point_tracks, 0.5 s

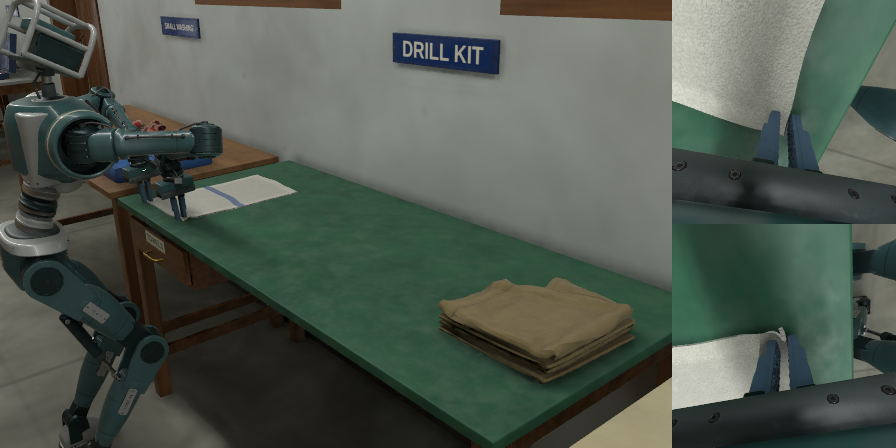R -488 -27 2135, 9 92 39, -79 30 -53, 11. L -641 -86 2308, 9 92 38, -75 32 -58, 10. Base. Camera 1519, -4 -94 -35
0: (172.4, 178.3, 2.089)
1: (184.0, 212.9, 2.143)
2: (175.1, 215.8, 2.127)
10: (138.8, 164.1, 2.262)
11: (141.9, 199.1, 2.299)
12: (150.1, 196.4, 2.317)
base: (0.000, 0.000, 0.000)

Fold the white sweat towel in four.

0: (173.2, 178.9, 2.090)
1: (183.6, 213.9, 2.143)
2: (176.4, 216.2, 2.129)
10: (139.6, 164.6, 2.264)
11: (143.4, 199.3, 2.304)
12: (149.9, 197.2, 2.318)
